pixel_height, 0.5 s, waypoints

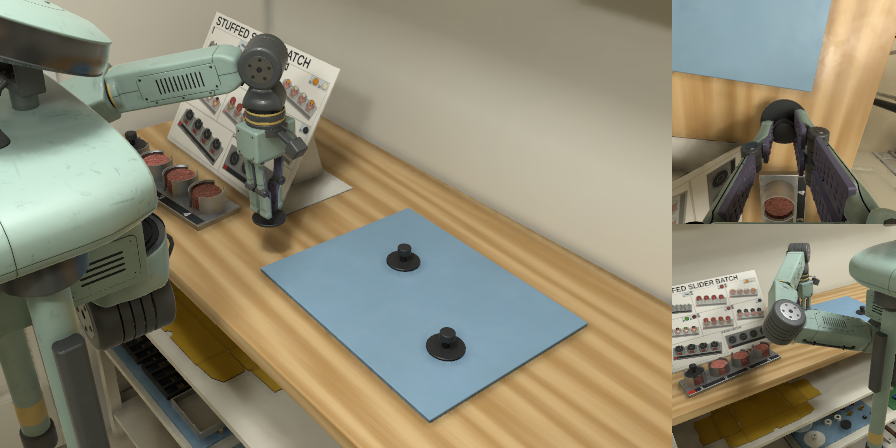R -99 649 1071, 1 100 0, -70 0 -71, 22. Base. Camera 757, 1 54 84, 100 -2 0

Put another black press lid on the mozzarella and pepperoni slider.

R197159107501500500494
